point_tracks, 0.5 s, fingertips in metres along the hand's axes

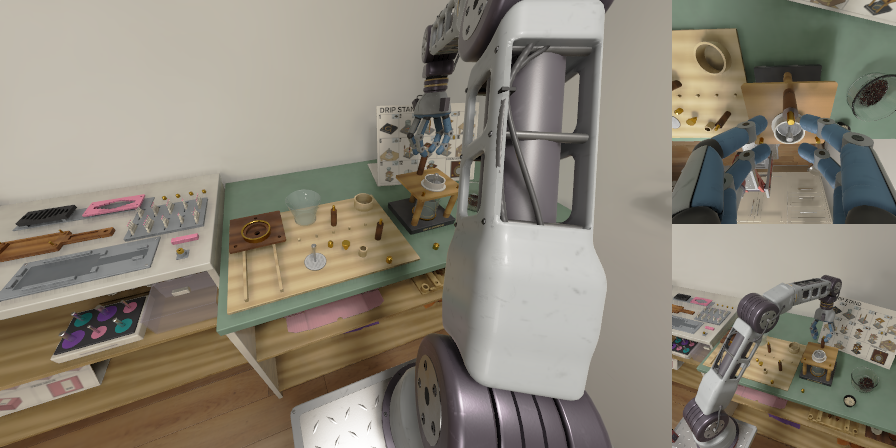R 273 -220 665, 7 88 47, 95 -20 24, 35, tips 18 -26 147, 18 26 146, -18 24 146, -18 -24 146. Head -18 43. Camera 1313, 0 -74 -68
0: (432.3, 103.3, 0.608)
1: (418.8, 150.2, 0.658)
2: (434.7, 147.8, 0.672)
3 thumb: (0.018, -0.026, 0.147)
4 index: (0.018, 0.026, 0.146)
5 middle: (-0.018, 0.024, 0.146)
6 ring: (-0.018, -0.024, 0.146)
head: (-0.317, 0.745)

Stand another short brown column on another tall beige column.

0: (395.9, 102.7, 0.568)
1: (387.8, 153.2, 0.616)
2: (403.2, 148.8, 0.637)
3 thumb: (0.018, -0.025, 0.146)
5 middle: (-0.018, 0.026, 0.147)
6 ring: (-0.018, -0.026, 0.146)
head: (-0.319, 0.744)
